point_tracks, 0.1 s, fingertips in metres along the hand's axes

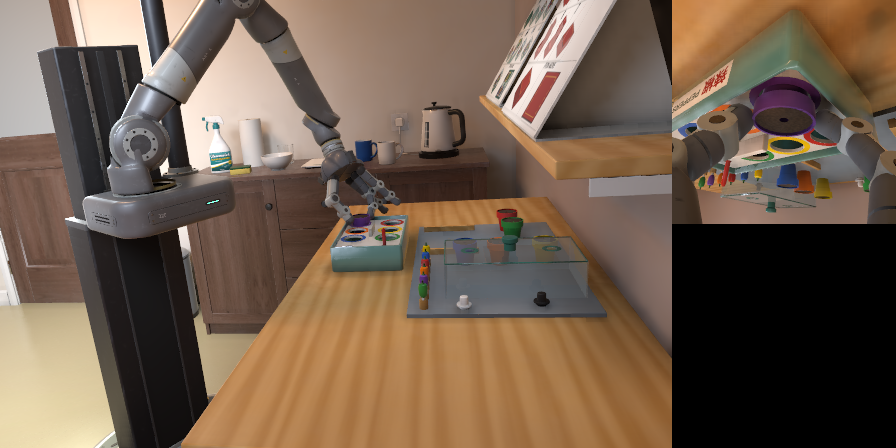R 60 -28 1403, 36 91 -18, 79 -20 57, 47, tips 0 -36 176, 30 110 168, 0 34 178, -30 111 168. Base. Camera 422, -9 -96 -26
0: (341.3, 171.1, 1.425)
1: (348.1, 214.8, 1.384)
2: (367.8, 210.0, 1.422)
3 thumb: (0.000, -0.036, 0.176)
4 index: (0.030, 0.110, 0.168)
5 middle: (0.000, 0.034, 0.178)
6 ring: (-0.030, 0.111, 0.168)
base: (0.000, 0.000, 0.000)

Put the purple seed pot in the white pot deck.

0: (341.3, 171.0, 1.425)
1: (347.5, 214.9, 1.383)
2: (368.3, 209.8, 1.424)
3 thumb: (0.000, -0.039, 0.176)
4 index: (0.030, 0.109, 0.168)
5 middle: (0.000, 0.036, 0.178)
6 ring: (-0.030, 0.111, 0.169)
